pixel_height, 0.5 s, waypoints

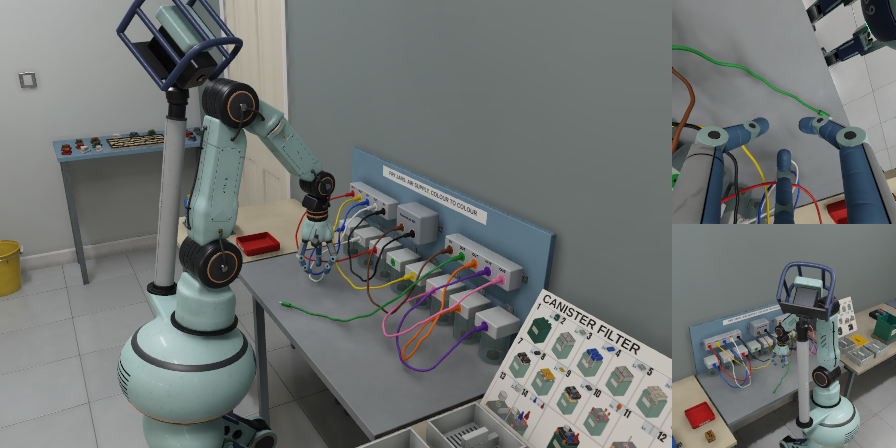R -51 716 1481, -1 100 2, -85 -1 53, 41, tips 0 -28 147, 24 14 147, -25 14 147. Base. Camera 871, 0 37 93, 100 0 0

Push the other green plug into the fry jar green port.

R291287069500443500499t500500500i500500500m500500500 B500500500
